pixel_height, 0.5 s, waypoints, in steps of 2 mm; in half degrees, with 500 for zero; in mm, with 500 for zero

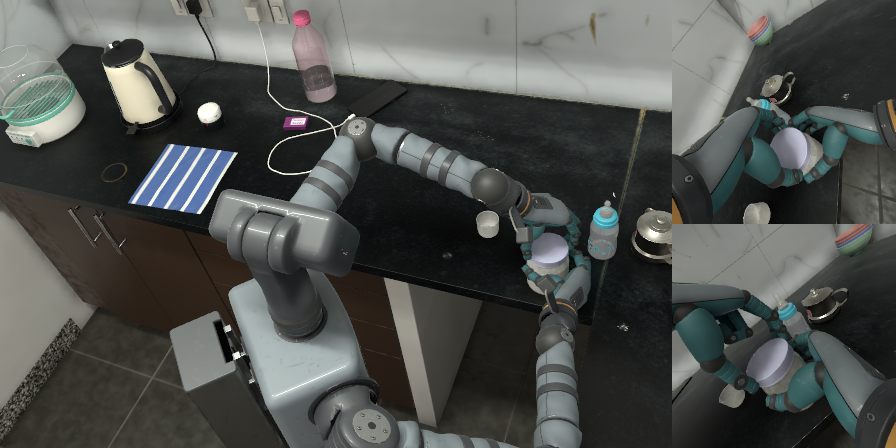R 191 1136 852, -34 34 88, 93 0 36, 70, tips 15 4 125, 21 89 125, 4 90 125, -13 90 122, -28 85 110. L 192 1092 852, -1 100 0, -97 -1 -23, 65, tips 17 -5 125, 24 -85 125, 7 -86 125, -10 -43 56, -22 -42 51. Camera 2060, -15 74 66, 98 19 0

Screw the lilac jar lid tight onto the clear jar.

R547260462500500501485t502537494i499479499m500489499r500495500l500500500 L547246483499586500485t499464494i498519498m500519496r500500500l500500500
